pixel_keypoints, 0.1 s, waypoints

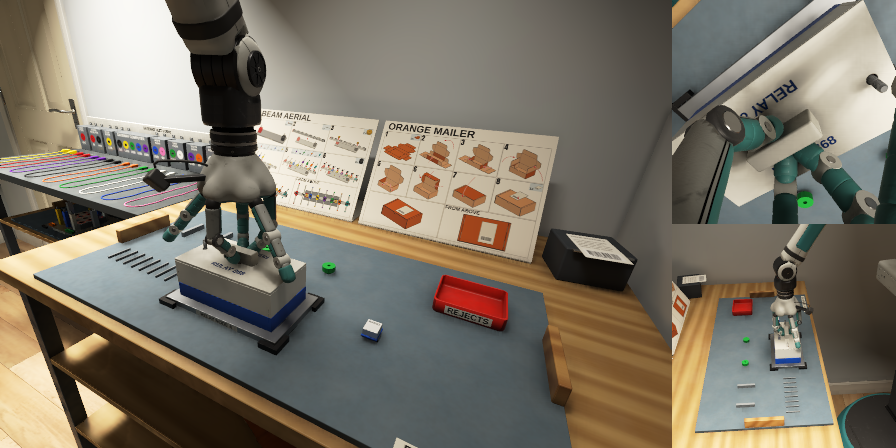R -144 41 493, -5 92 38, 44 -32 84, 12, tips 0 -15 146, 110 -35 132, 8 12 146, -7 12 146, -109 -35 133. Base. Camera 338, 5 -92 -38

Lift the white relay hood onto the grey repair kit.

R400419497401540507409532488t500519488i493502506m490485489r509484489l506502505 B500500500
